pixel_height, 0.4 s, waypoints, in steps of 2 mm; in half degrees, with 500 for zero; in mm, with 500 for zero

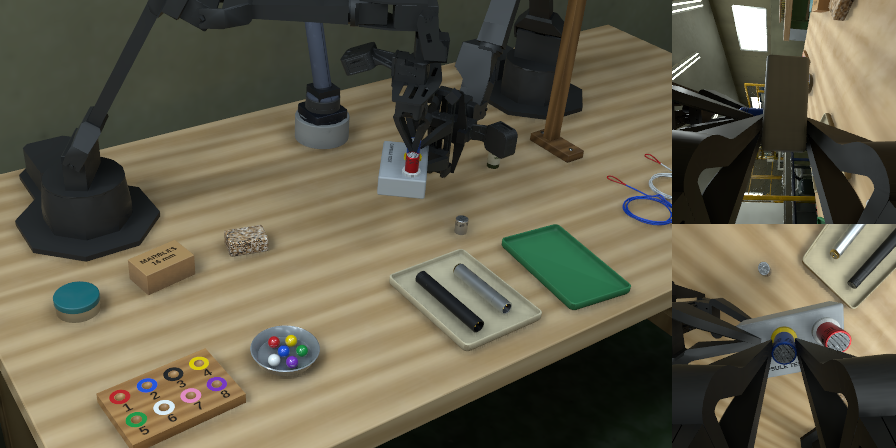R 140 656 1208, -1 100 1, -27 1 -96, 20. L 155 698 1241, -50 2 -87, 0 100 2, 32. Camera 1597, 2 55 83, 100 -4 0

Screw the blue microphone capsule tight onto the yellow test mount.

R412141471500508500494 L418156449500500500496
